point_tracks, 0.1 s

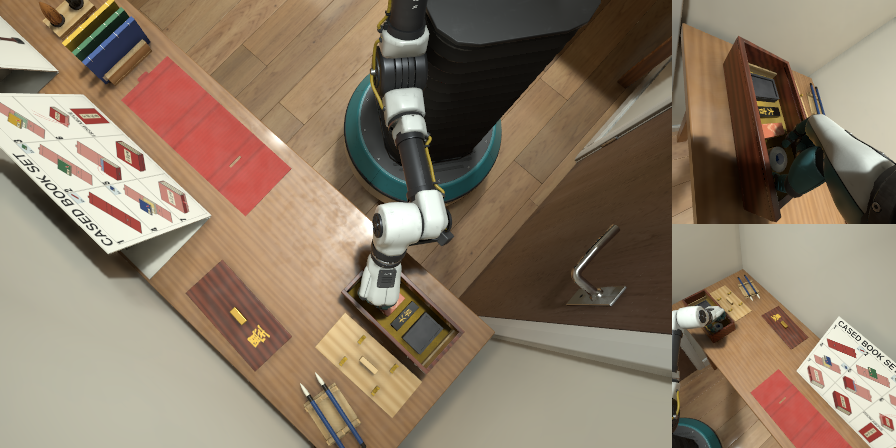R 86 133 1039, -18 15 97, 2 99 -15, 28, tips 15 17 125, 15 76 126, 7 45 63, -10 42 57, -22 41 51. Base. Camera 1084, 0 -16 -99
0: (392.6, 284.4, 0.922)
1: (375.6, 274.7, 1.042)
2: (376.3, 297.7, 1.035)
3: (0.015, 0.017, 0.125)
4: (0.015, 0.076, 0.126)
5: (0.007, 0.045, 0.063)
6: (-0.010, 0.042, 0.057)
7: (-0.022, 0.041, 0.051)
base: (0.000, 0.000, 0.000)

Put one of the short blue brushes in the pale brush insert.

0: (394.1, 284.0, 0.900)
1: (376.6, 273.6, 1.020)
2: (377.3, 298.0, 1.013)
3: (0.015, 0.016, 0.125)
4: (0.015, 0.077, 0.126)
5: (0.007, 0.044, 0.068)
6: (-0.010, 0.040, 0.063)
7: (-0.022, 0.040, 0.055)
